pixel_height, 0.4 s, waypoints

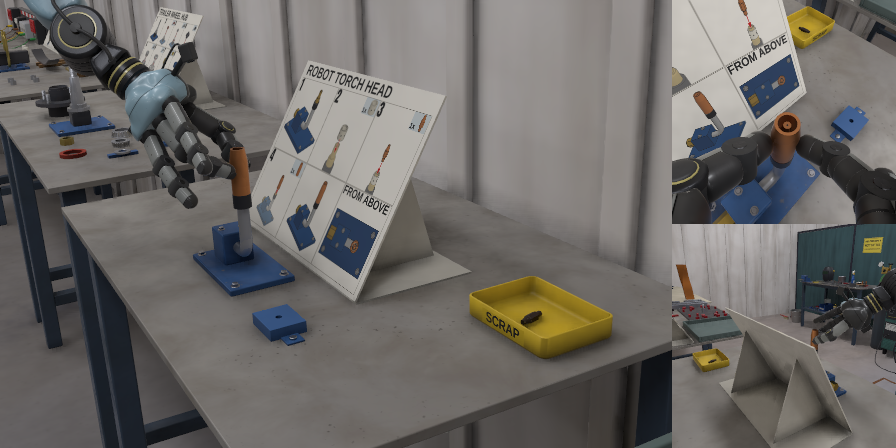R -169 311 1150, 73 62 -29, -34 -3 -94, 19, tips 0 -22 175, 30 107 171, 0 21 177, -30 95 176. Camera 486, -2 34 94, 100 5 0

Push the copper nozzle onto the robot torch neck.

R218146198501501500512t500491500i500506496m500507499r500510495
